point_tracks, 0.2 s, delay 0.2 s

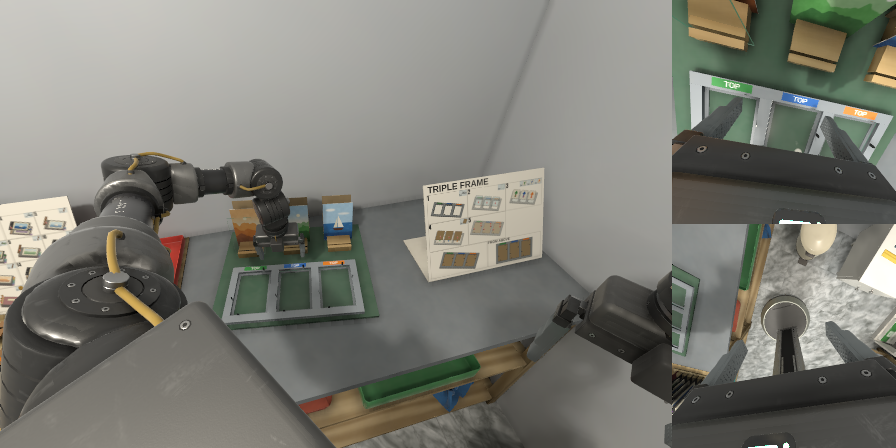R 274 169 297, 0 75 66, 74 44 -50, 110. L -162 90 865, -2 63 78, 100 -6 7, 110. Head 42 41. Camera 731, 0 -75 -66
0: (697.5, 326.5, 0.218)
1: (532.3, 345.2, 0.329)
2: (686.3, 437.8, 0.264)
10: (275.5, 228.4, 0.771)
11: (302.9, 251.4, 0.869)
12: (259.4, 254.2, 0.860)
head: (0.732, 0.720)

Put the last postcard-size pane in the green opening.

0: (697.4, 326.5, 0.218)
1: (532.2, 345.2, 0.329)
2: (686.2, 437.8, 0.264)
10: (253.7, 231.3, 0.747)
11: (284.4, 236.2, 0.869)
12: (240.6, 239.0, 0.860)
